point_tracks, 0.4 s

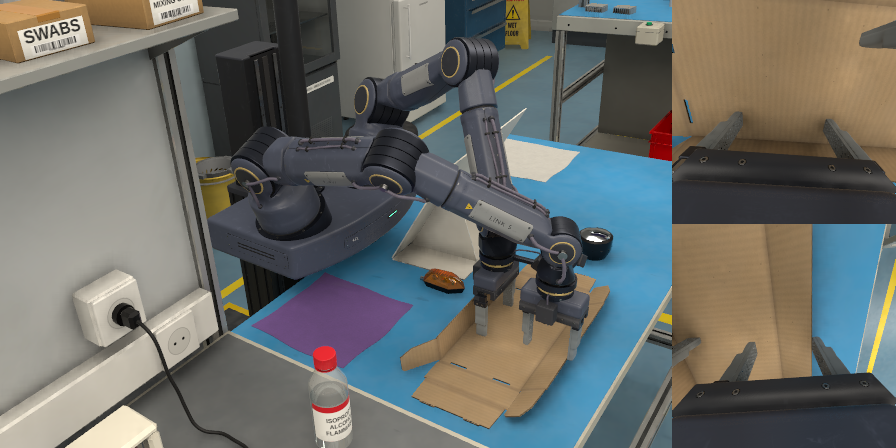R 396 224 1309, 7 87 49, 80 24 -54, 74. L 326 185 1444, 8 88 47, -61 42 -68, 109. Base. Camera 880, -8 -88 -47
0: (554.0, 290.4, 1.250)
1: (524.6, 335.3, 1.334)
2: (573.5, 352.3, 1.283)
10: (496.0, 263.5, 1.387)
11: (479.7, 329.8, 1.400)
12: (508.2, 297.9, 1.488)
base: (0.000, 0.000, 0.000)

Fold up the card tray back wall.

0: (548.8, 289.7, 1.257)
1: (518.5, 333.4, 1.341)
2: (564.7, 351.0, 1.294)
10: (495.3, 271.5, 1.393)
11: (480.3, 337.4, 1.410)
12: (508.5, 303.0, 1.496)
